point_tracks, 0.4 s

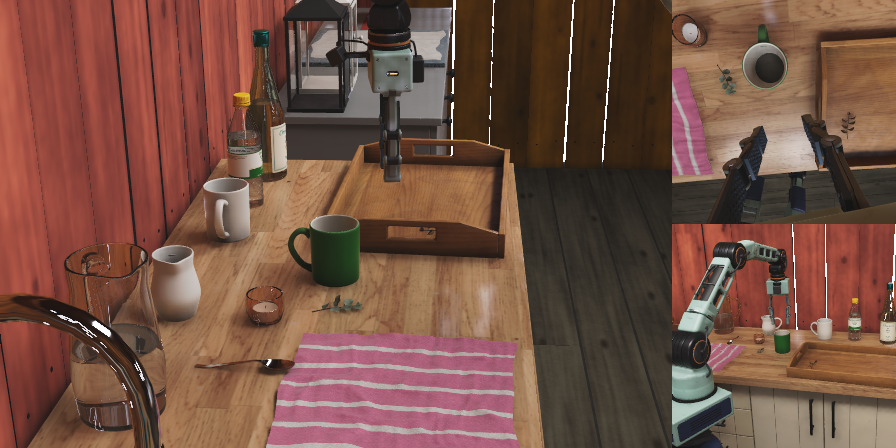R 84 -97 1696, 3 93 37, -4 -37 93, 53. Camera 732, -2 -93 -37
0: (388.6, 85.6, 1.651)
1: (391.3, 168.4, 1.663)
2: (387.0, 153.4, 1.730)

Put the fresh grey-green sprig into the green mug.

0: (358.0, 123.2, 1.590)
1: (362.2, 208.8, 1.601)
2: (355.9, 191.8, 1.669)
